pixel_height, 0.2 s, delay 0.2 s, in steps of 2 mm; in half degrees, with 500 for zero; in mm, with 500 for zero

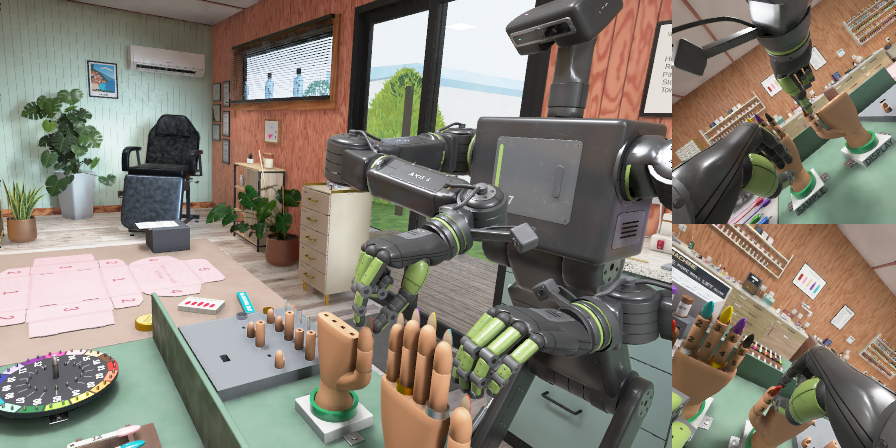R 55 228 510, -39 89 -23, -82 -45 -36, 3, tips 15 34 124, 16 61 125, 7 43 66, -10 41 58, -22 40 54. L 173 278 465, -63 75 -20, 71 66 24, 8, tips 15 -36 124, 21 -58 125, 4 -58 125, -12 -58 122, -28 -60 109. Camera 1218, 1 21 98, 100 -6 0

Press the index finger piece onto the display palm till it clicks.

R369312500500500500513t500491500i499507500m500500505r500501506l501499505 L469381470500500500499t500500500i500500500m500500501
